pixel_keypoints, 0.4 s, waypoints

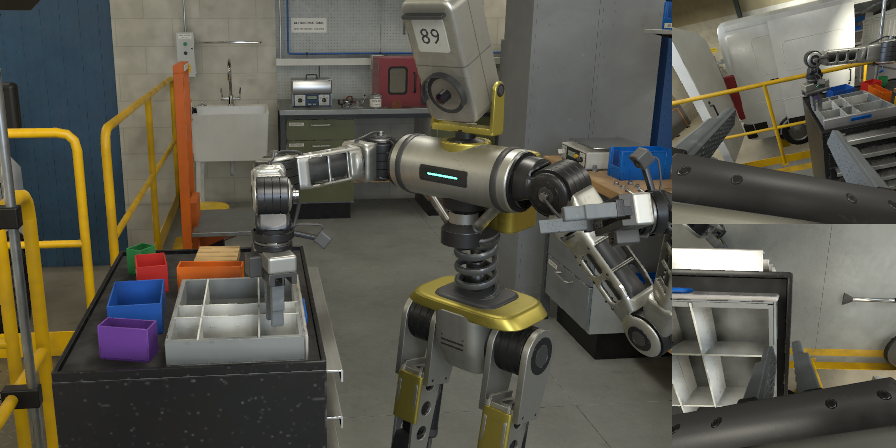R -103 155 1290, 0 96 27, 35 25 -90, 20. L 333 -5 1143, -100 8 -3, -2 15 99, 110. Base. Camera 586, 0 -96 -27

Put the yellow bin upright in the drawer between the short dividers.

R428506583437597575434606575 L798484500 B500500500
